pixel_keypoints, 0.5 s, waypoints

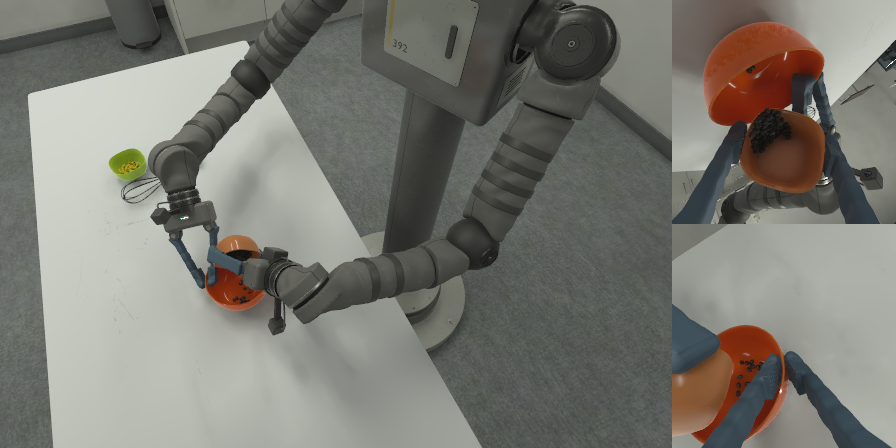R -269 119 941, 24 96 12, -97 23 10, 3. L -199 65 902, -64 -18 75, -75 -9 -66, 85. Camera 883, 0 -58 -81

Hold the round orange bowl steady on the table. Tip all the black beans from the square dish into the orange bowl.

R356501501376581500369584500 L435592511378562496418547493
